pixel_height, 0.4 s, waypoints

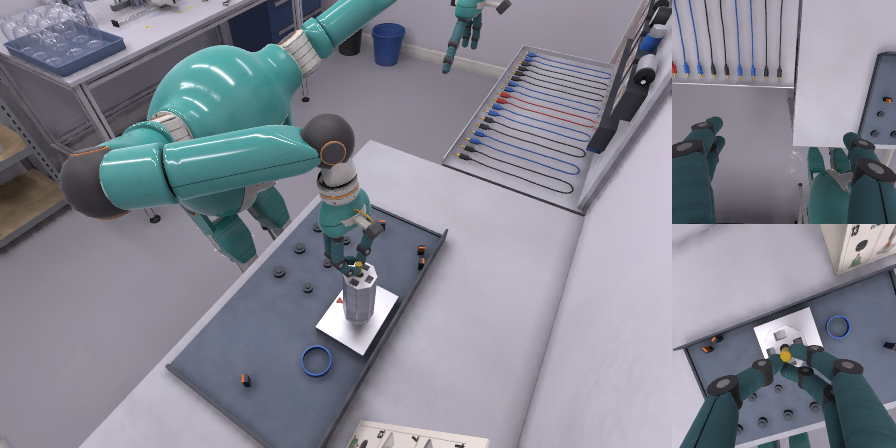R 23 535 379, 18 98 -13, -76 5 -64, 0, tips 0 -8 144, 12 13 147, -12 3 144. L 287 427 905, 0 100 0, -55 0 -83, 126, tips 0 75 145, 12 -74 147, -12 -74 147. Base. Camera 728, -2 76 65, 100 2 0

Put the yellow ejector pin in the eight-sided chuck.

R357261190504500504501t500505498i500491497m500499499 L458053301 B500500500
